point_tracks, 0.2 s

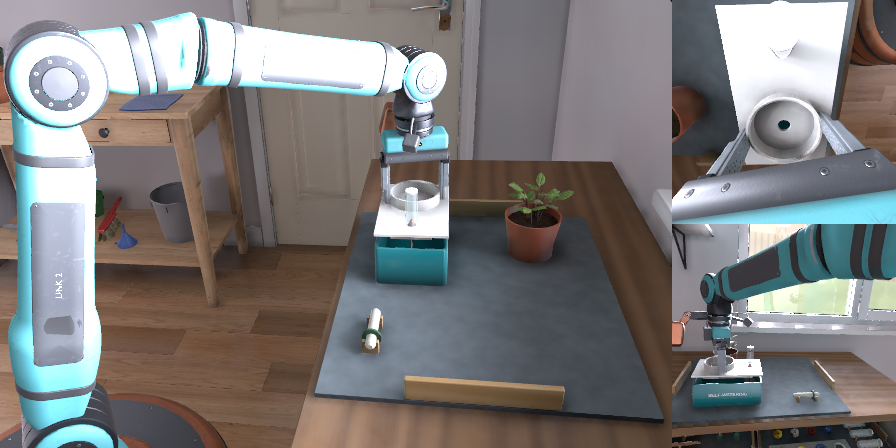R 145 -56 1145, 6 88 48, -100 8 -2, 91. Camera 633, -6 -88 -48
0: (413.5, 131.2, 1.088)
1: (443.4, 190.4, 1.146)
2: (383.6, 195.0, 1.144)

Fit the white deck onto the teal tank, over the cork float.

0: (413.6, 142.0, 1.098)
1: (441.9, 200.2, 1.156)
2: (385.2, 204.6, 1.154)
